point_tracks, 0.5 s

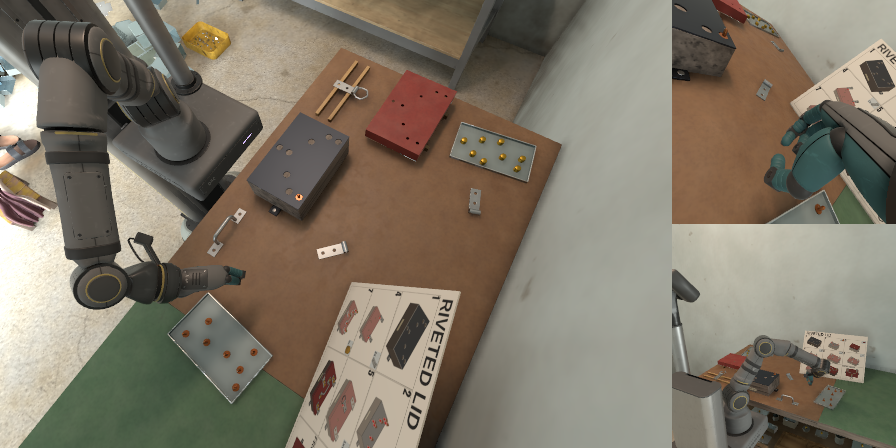R -212 108 622, 13 24 96, 99 -9 -11, 6, tips 14 26 90, 15 53 92, 5 36 62. Base. Camera 702, -1 -35 -94
0: (194.9, 271.8, 0.507)
1: (222.4, 277.4, 0.624)
2: (234.8, 276.5, 0.621)
3: (0.014, 0.026, 0.090)
4: (0.015, 0.053, 0.092)
5: (0.005, 0.036, 0.062)
base: (0.000, 0.000, 0.000)

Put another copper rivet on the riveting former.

0: (167.4, 318.9, 0.538)
1: (198.5, 320.6, 0.652)
2: (209.8, 321.9, 0.648)
3: (0.014, 0.027, 0.090)
4: (0.015, 0.052, 0.092)
5: (0.005, 0.037, 0.062)
